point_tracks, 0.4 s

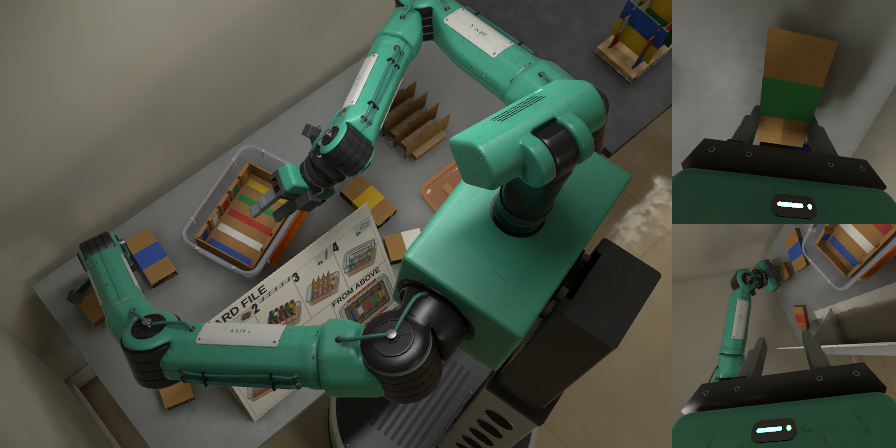R -125 -21 1516, -69 50 52, 65 12 75, 50. L -466 143 1807, -3 41 91, -63 -71 30, 61. Base. Camera 1749, 3 -41 -91
0: (311.1, 176.7, 1.455)
1: (253.2, 208.9, 1.490)
2: (280.3, 213.9, 1.543)
10: (110.2, 268.3, 1.697)
11: (112.1, 274.5, 1.819)
12: (132.7, 301.7, 1.794)
base: (0.000, 0.000, 0.000)

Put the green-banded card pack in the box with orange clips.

0: (275.0, 195.0, 1.493)
1: (219.3, 226.1, 1.528)
2: (247.0, 230.3, 1.581)
10: (108.3, 260.4, 1.654)
11: (116.6, 269.3, 1.776)
12: (140.0, 288.3, 1.754)
